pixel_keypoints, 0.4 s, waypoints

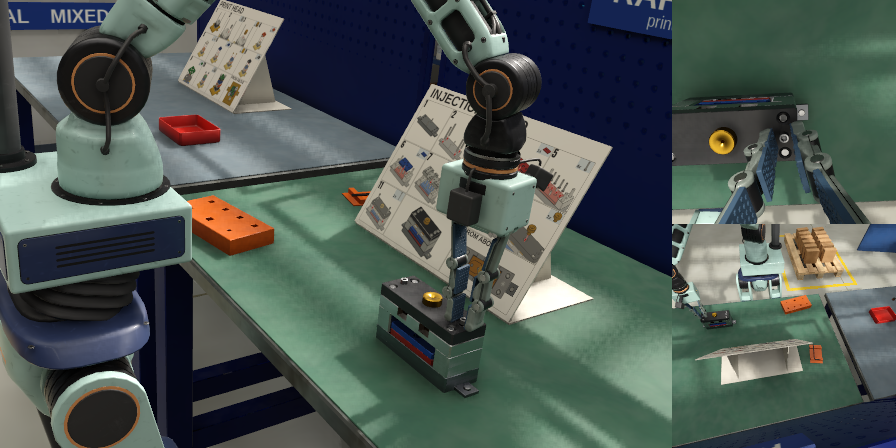R 161 106 919, -8 92 39, 70 33 -63, 17. Base. Camera 548, 8 -92 -39

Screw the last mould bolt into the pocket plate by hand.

R643492501613624485642625515 B500500500
